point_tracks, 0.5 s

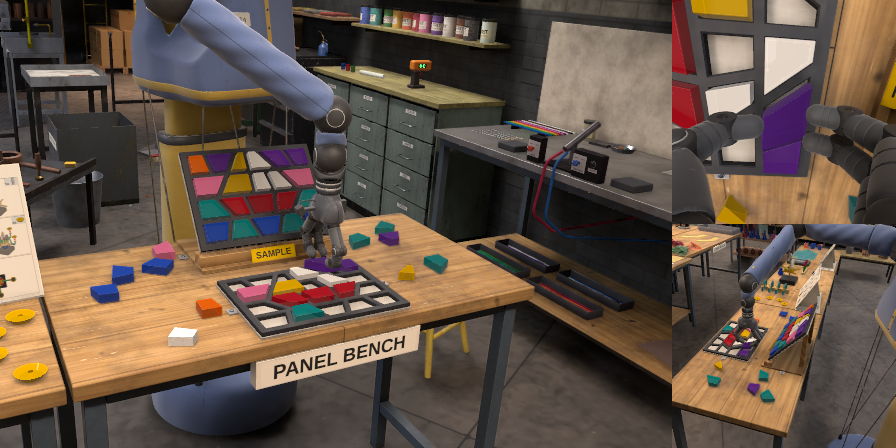R -30 90 1665, -6 93 35, -48 -34 81, 39, tips 0 -31 159, 15 30 160, -15 30 161. Base. Camera 693, 6 -94 -34
0: (325.5, 213.6, 1.623)
1: (328.3, 264.5, 1.642)
2: (317.1, 255.3, 1.689)
3: (0.000, -0.031, 0.159)
4: (0.015, 0.030, 0.160)
5: (-0.015, 0.030, 0.161)
base: (0.000, 0.000, 0.000)

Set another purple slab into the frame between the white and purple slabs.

0: (324.4, 219.3, 1.629)
1: (325.9, 268.8, 1.653)
2: (317.5, 261.9, 1.688)
3: (0.000, -0.021, 0.155)
4: (0.015, 0.022, 0.157)
5: (-0.015, 0.022, 0.157)
